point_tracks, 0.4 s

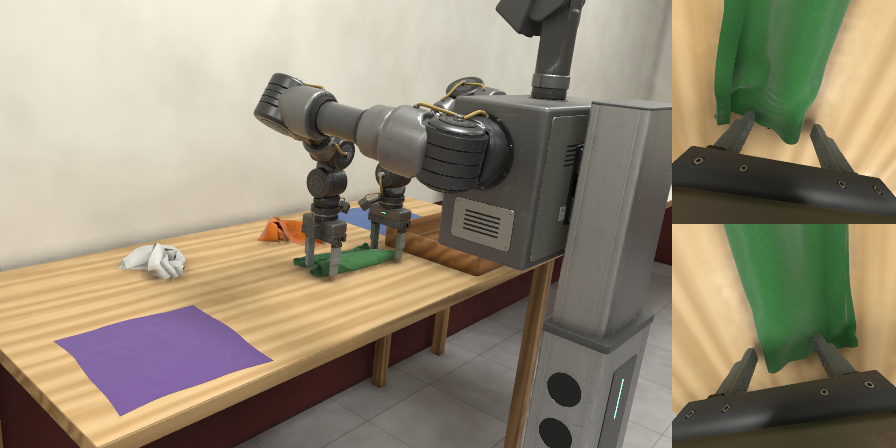R 134 69 1649, -7 96 28, -68 -25 69, 77. L -35 101 1498, -7 96 29, 68 26 -69, 77. Base. Camera 1346, 7 -96 -28
0: (389.5, 205.5, 1.616)
1: (398.9, 253.9, 1.616)
2: (372.1, 243.8, 1.683)
10: (323.6, 217.1, 1.463)
11: (334.0, 270.5, 1.464)
12: (307.4, 258.5, 1.531)
base: (0.000, 0.000, 0.000)

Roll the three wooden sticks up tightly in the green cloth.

0: (389.2, 209.1, 1.618)
1: (398.6, 257.5, 1.618)
2: (371.8, 247.2, 1.685)
10: (323.4, 221.1, 1.466)
11: (333.7, 274.5, 1.466)
12: (307.3, 262.4, 1.533)
